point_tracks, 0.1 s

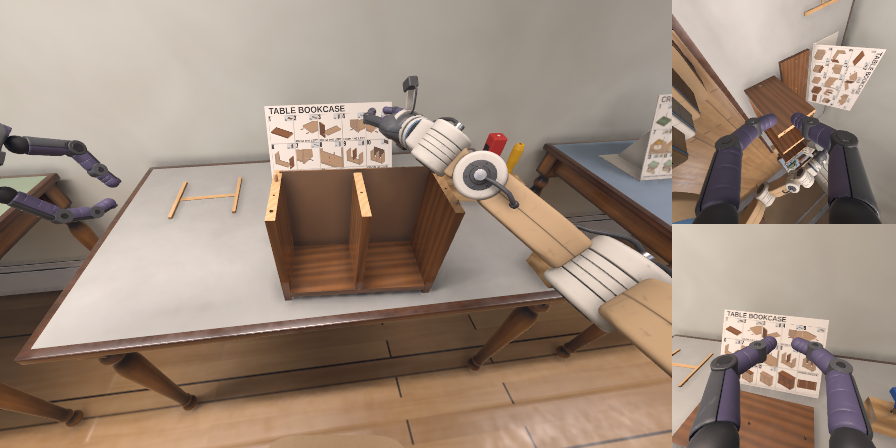R 100 -254 597, -27 -58 77, 96 -18 20, 16, tips 0 -17 146, 0 16 147. L -327 -46 376, 42 17 89, 0 -98 19, 16, tips 0 16 146, 0 -16 146. Base. Head 0 44. Camera 588, 0 -72 -70
0: (404.5, 126.2, 0.504)
1: (371.9, 111.4, 0.593)
2: (386.8, 109.8, 0.601)
3: (0.000, -0.017, 0.146)
4: (0.000, 0.016, 0.147)
10: (-36.7, 157.4, 0.269)
11: (106.7, 178.6, 0.379)
12: (102.6, 202.9, 0.372)
13: (0.000, 0.016, 0.146)
14: (0.000, -0.016, 0.146)
base: (0.000, 0.000, 0.000)
head: (-0.002, 0.767)

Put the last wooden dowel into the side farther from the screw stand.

0: (403.8, 126.2, 0.506)
1: (371.3, 111.4, 0.595)
2: (386.4, 109.8, 0.602)
3: (0.000, -0.016, 0.146)
4: (0.000, 0.017, 0.146)
10: (-36.0, 157.6, 0.270)
11: (106.8, 178.6, 0.380)
12: (102.6, 203.0, 0.373)
base: (0.019, 0.023, -0.078)
